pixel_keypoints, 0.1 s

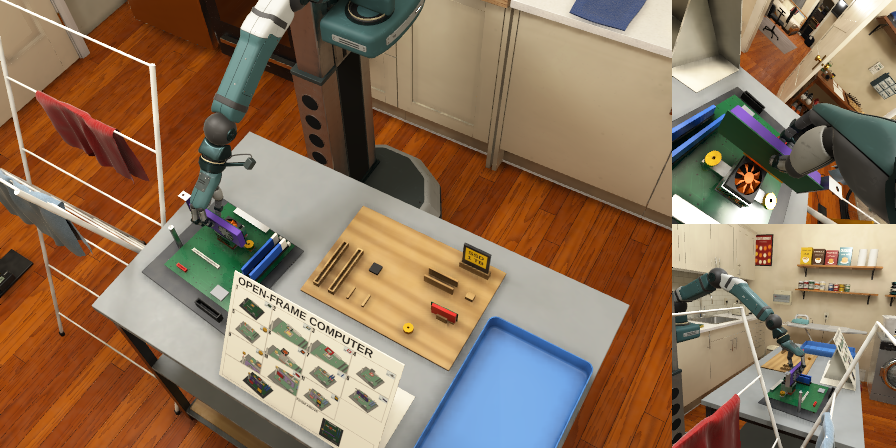R -303 -17 1754, 11 58 81, -61 68 -40, 13, tips 15 35 124, 21 63 125, 4 64 125. Base. Camera 1547, -9 -57 -82

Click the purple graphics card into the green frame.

R355472503371512501366519504t502522490i499484494m500492497 B500500500
